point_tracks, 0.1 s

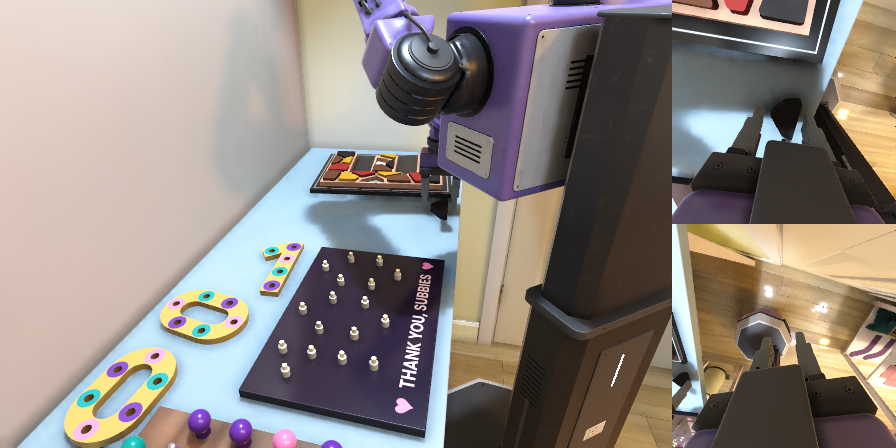R 576 -272 1098, 6 87 49, 99 -13 11, 33. L 241 -54 977, 6 87 49, 97 7 -24, 55. Base. Camera 473, -6 -87 -49
0: (564.3, 71.4, 1.039)
1: (545.3, 120.4, 1.095)
2: (564.0, 118.3, 1.101)
10: (441.7, 150.7, 0.919)
11: (455.1, 200.8, 0.968)
12: (422.0, 199.1, 0.986)
base: (0.000, 0.000, 0.000)

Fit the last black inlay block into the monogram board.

10: (441.6, 152.9, 0.921)
11: (446.0, 202.2, 0.975)
12: (430.6, 201.4, 0.984)
